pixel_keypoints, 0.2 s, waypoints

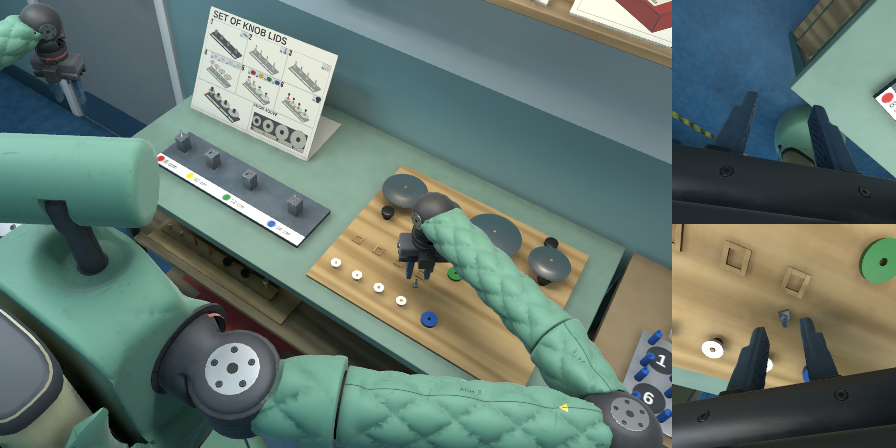R 188 112 1294, -4 63 77, 100 2 3, 30. L -679 -324 1451, -4 64 77, 99 11 -4, 48. Base. Camera 1124, 4 -64 -77

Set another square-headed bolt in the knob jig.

R589525502 L220250500 B500500500
